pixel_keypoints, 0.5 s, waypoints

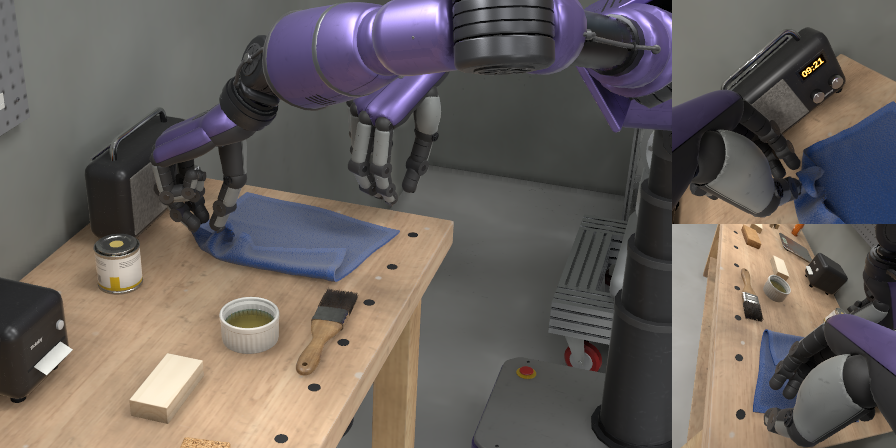R 108 -69 1909, -1 88 47, -79 29 -54, 29, tips 26 54 218, 42 110 219, 11 110 220, -17 71 115, -38 68 104. L -219 -13 1855, 0 88 47, 92 19 -35, 11, tips 26 -64 217, 42 -102 220, 10 -102 218, -17 -70 111, -37 -69 100. Camera 940, 0 -88 -48

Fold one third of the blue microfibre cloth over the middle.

R562345500572434501548446499t500500500i500500500m500500500l500500500 L368390499385489498359481501t500510501i500491500m501492501r500500504l500500505
